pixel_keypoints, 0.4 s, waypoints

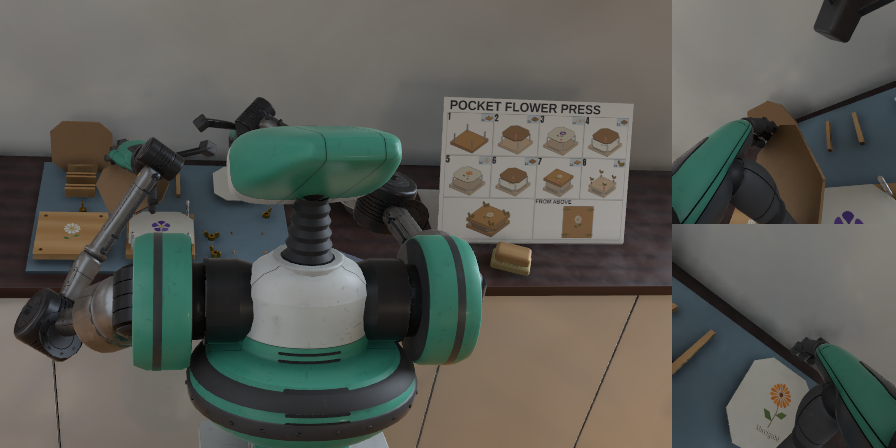R -209 -110 2001, -12 80 59, -15 -60 79, 96, tips 15 -28 114, 21 121 115, 4 122 115, -13 123 112, -29 119 90. L -381 -80 1827, -23 59 78, 46 77 -45, 96, tips 15 21 118, 21 -116 119, 4 -114 121, -13 -111 119, -28 -107 101. Base. Camera 1184, 12 -79 -60

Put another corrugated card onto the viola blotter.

R405348500t500499500i500500500m500500500r500500499l500500500 L330387504321489488311425500t499496501i499507502m500505501r500501501l500500500
